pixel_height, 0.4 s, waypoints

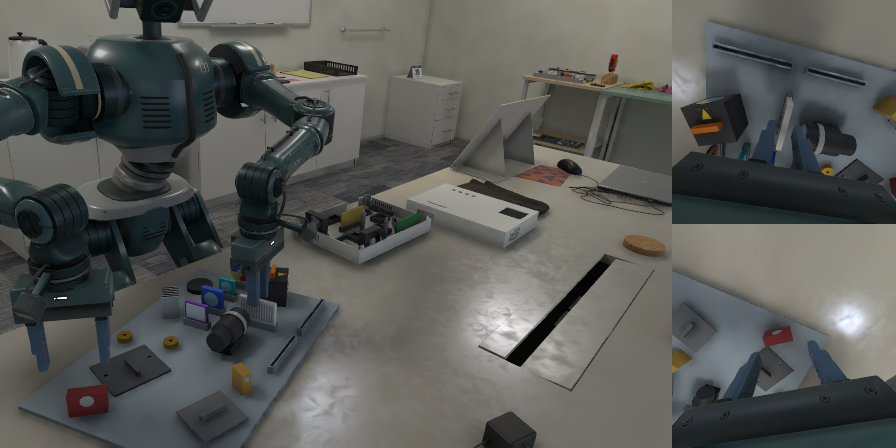R -317 478 601, 1 100 0, -96 1 -27, 64. L -101 504 833, 0 100 1, -34 1 -94, 22. Base. Camera 578, 3 40 92, 100 -7 0

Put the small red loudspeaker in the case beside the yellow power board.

R073356099500500500500 L257301058500500500500
